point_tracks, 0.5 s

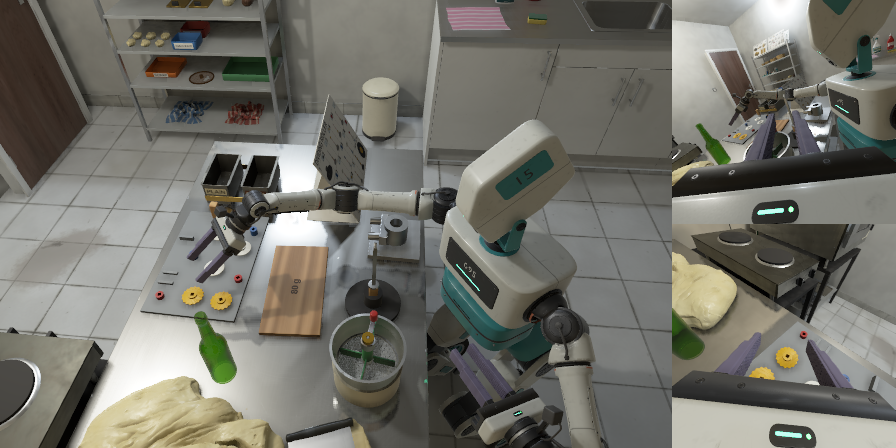R -403 125 1361, -69 70 18, -46 -62 64, 85. L 262 265 958, -39 -60 69, 91 -17 37, 32. Base. Camera 1210, -3 -69 -72
0: (222.7, 237.4, 1.339)
1: (200.8, 278.7, 1.327)
2: (190.9, 254.2, 1.394)
10: (501.3, 404.5, 0.874)
11: (473.8, 349.8, 0.967)
12: (453.2, 356.8, 0.948)
base: (0.000, 0.000, 0.000)

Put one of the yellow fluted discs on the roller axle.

0: (221.9, 258.9, 1.395)
1: (198.6, 296.8, 1.390)
2: (192.6, 271.0, 1.459)
10: (501.4, 404.5, 0.874)
11: (473.8, 349.8, 0.967)
12: (453.2, 356.8, 0.948)
